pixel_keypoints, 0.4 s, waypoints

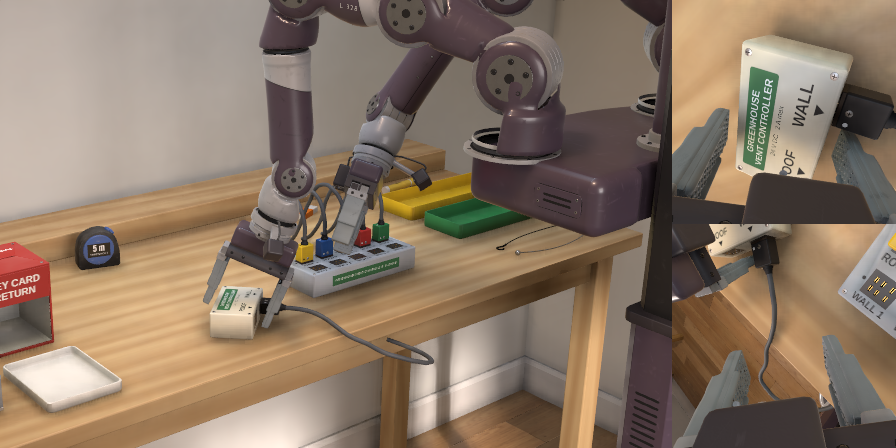R 11 26 1759, -34 92 -21, 4 23 97, 60. L -147 124 1694, -38 88 27, 92 39 4, 84. Camera 715, 3 -94 -33

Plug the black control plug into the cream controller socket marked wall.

R532420500 L431517500421633499382608500
